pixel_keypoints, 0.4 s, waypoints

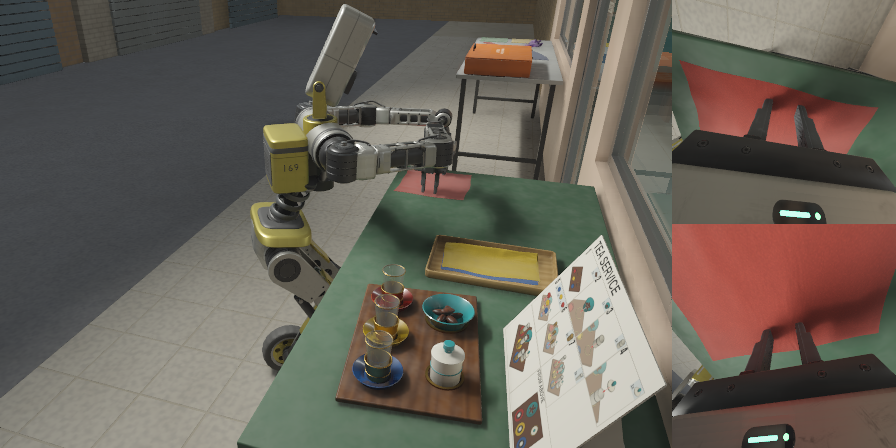R 333 -123 1880, 0 89 46, 95 15 -29, 32. L 396 -205 2040, 0 89 45, 94 15 -29, 32. Base. Camera 755, 0 -89 -45

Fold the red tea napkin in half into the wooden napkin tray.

R594401501586447500598449501 L603377501605422502595421500 B500500500
